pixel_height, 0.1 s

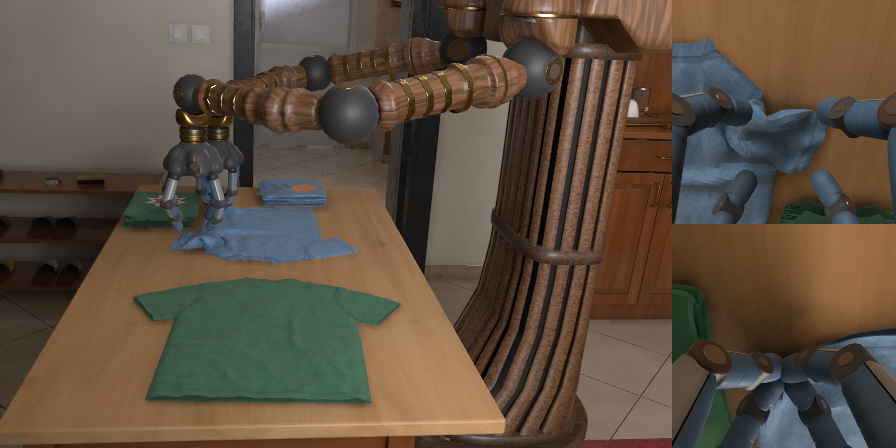R -285 559 1726, 0 100 0, 74 0 -67, 3, tips 0 -13 174, 9 -2 172, 2 10 174, -10 -3 173. L -297 508 1461, -1 100 0, -54 -1 -84, 79, tips 0 49 179, 49 0 179, 0 -49 179, -49 0 179. Base. Camera 584, 2 33 94, 100 -5 0

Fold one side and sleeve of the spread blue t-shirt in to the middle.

R218204025500500500497t500513492i481502487m498479486r520503486 L204217077500503499501t500500500i501500500m500500500r500500500
